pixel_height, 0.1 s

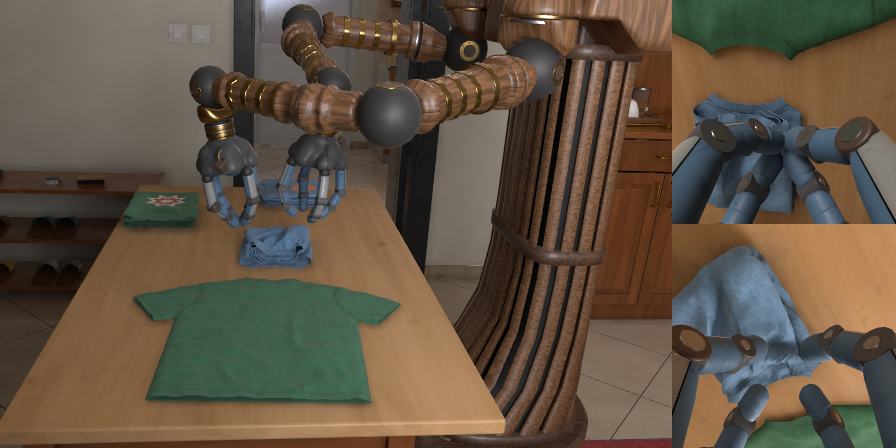R -39 472 1452, -14 99 2, 32 7 -94, 47, tips 0 -33 179, 33 0 179, 0 33 179, -33 0 179. L -181 471 1365, 21 98 2, -63 15 -76, 8, tips 0 14 177, 13 0 176, 0 -13 176, -12 0 176. Base. Camera 584, 2 33 94, 100 -5 0

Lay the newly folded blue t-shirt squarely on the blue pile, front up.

R306208110498518498501t500501500i499500500m500500500r501500500 L239217115500499500508t500504502i504500503m500495503r494500503 B500500500
